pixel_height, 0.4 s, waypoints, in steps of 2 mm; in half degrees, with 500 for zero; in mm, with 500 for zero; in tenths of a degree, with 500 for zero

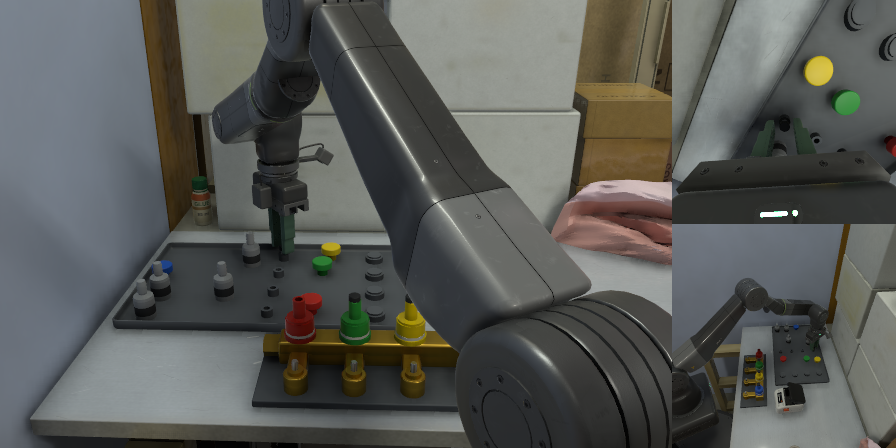R -99 442 958, 1 100 0, 56 0 -83, 26. Base. Camera 1228, 0 39 92, 100 1 0

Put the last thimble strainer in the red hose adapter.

R282242393500500500496 B499500500
